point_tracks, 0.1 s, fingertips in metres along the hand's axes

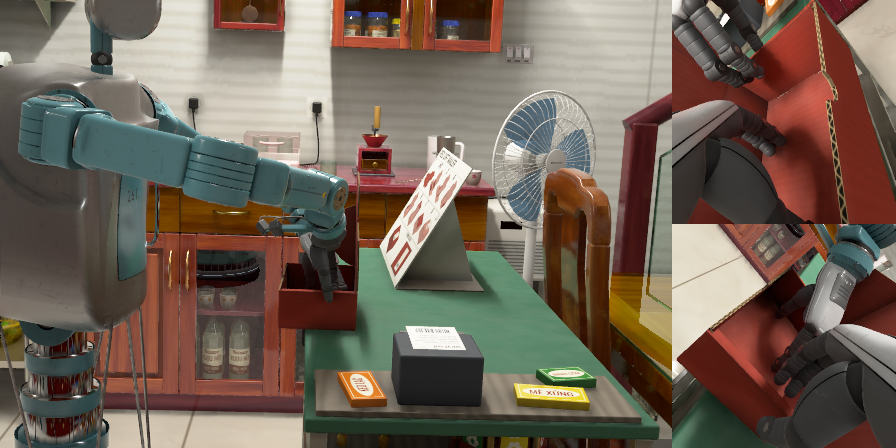R -14 122 1706, 12 98 17, 1 -17 99, 34, tips 15 26 124, 22 77 125, 4 74 125. L -25 152 1851, 7 97 23, -47 -17 86, 92, tips 15 7 124, 21 -100 125, 4 -99 125. Base. Camera 510, 4 -98 -19
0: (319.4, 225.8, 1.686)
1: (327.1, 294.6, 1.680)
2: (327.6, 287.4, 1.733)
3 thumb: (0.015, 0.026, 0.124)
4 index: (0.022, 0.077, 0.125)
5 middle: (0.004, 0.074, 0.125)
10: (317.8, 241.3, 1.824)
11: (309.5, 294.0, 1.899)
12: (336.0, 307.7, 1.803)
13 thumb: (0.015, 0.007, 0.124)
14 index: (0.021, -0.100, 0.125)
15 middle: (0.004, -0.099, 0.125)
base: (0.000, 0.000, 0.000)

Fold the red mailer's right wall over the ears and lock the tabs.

0: (321.1, 216.6, 1.679)
1: (326.4, 285.8, 1.673)
2: (326.9, 279.1, 1.725)
3 thumb: (0.015, 0.025, 0.124)
4 index: (0.022, 0.073, 0.125)
5 middle: (0.004, 0.071, 0.125)
10: (317.1, 247.2, 1.826)
11: (309.9, 300.4, 1.895)
12: (332.9, 312.7, 1.812)
13 thumb: (0.022, -0.006, 0.127)
14 index: (0.021, -0.099, 0.125)
15 middle: (0.004, -0.099, 0.126)
